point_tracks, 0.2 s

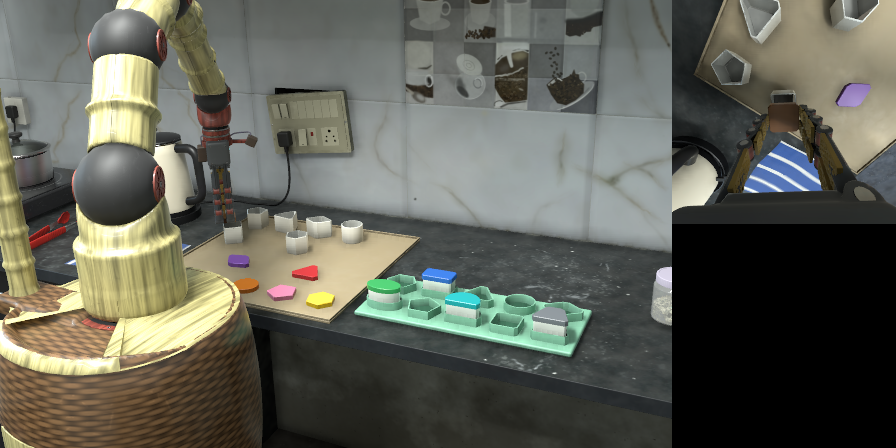R -267 -32 1896, 5 94 35, 16 33 -93, 48. Camera 709, -5 -93 -35
0: (218.3, 161.2, 1.855)
1: (222.8, 205.1, 1.928)
2: (223.6, 214.1, 1.865)

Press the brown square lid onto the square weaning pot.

0: (223.4, 162.9, 1.858)
1: (227.9, 207.4, 1.927)
2: (228.7, 215.1, 1.873)
